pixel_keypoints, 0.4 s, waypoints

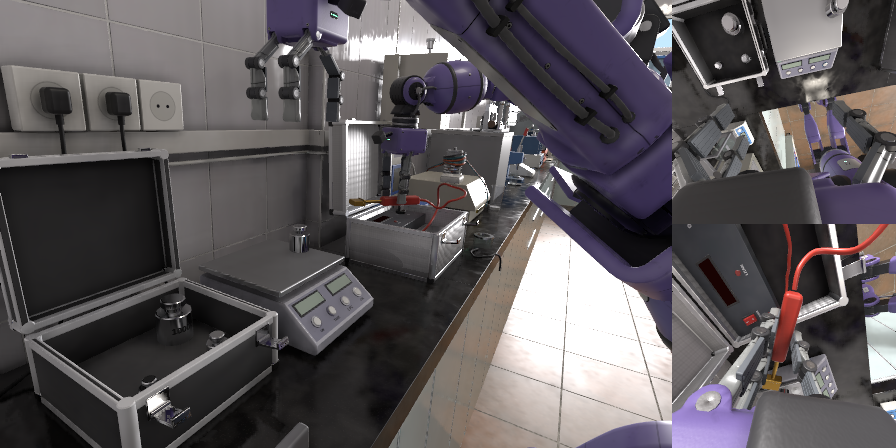R 158 -74 965, -5 96 26, 37 26 -89, 23. L -42 -149 552, -4 96 27, 52 -21 83, 128. Camera 390, 4 -96 -27

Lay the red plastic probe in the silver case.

R595386576585451564595454584 L472211500497347500437345500
